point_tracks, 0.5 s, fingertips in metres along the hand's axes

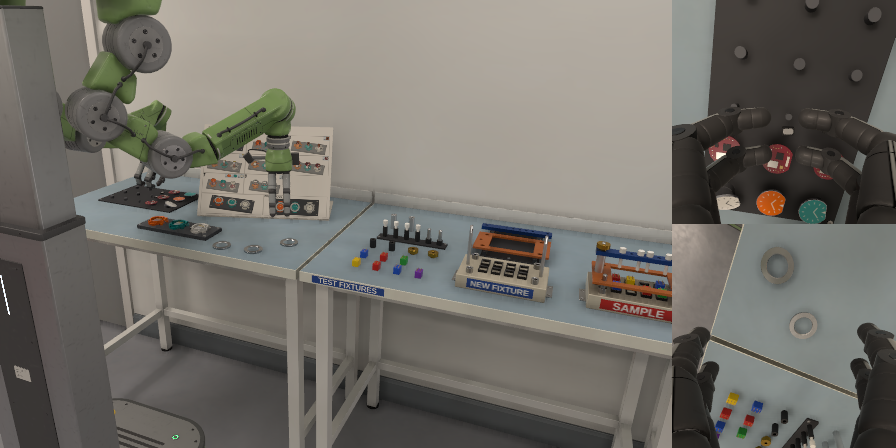R -150 -58 1490, -1 93 36, -9 -36 93, 126, tips 18 -74 147, 18 74 147, -18 74 147, -18 -74 147. L -634 -129 1907, -21 90 39, 23 -34 91, 21, tips 18 18 131, 18 -18 130, -18 -18 130, -18 18 131. Base. Camera 612, 1 -93 -36
0: (277.7, 157.4, 1.447)
1: (278.8, 210.3, 1.422)
2: (279.0, 192.9, 1.558)
3 thumb: (0.018, -0.074, 0.147)
4 index: (0.018, 0.074, 0.147)
5 middle: (-0.018, 0.074, 0.147)
6 ring: (-0.018, -0.074, 0.147)
10: (152.7, 152.1, 1.861)
11: (152.8, 183.6, 1.926)
12: (146.5, 186.9, 1.889)
13 thumb: (0.018, 0.018, 0.131)
14 index: (0.018, -0.018, 0.130)
15 middle: (-0.018, -0.018, 0.130)
16 ring: (-0.018, 0.018, 0.131)
base: (0.000, 0.000, 0.000)

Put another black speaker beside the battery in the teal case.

0: (277.6, 157.4, 1.446)
1: (278.7, 210.4, 1.421)
2: (278.9, 192.9, 1.557)
10: (153.1, 156.7, 1.871)
11: (153.4, 187.8, 1.937)
12: (147.2, 191.3, 1.900)
13 thumb: (0.018, 0.019, 0.130)
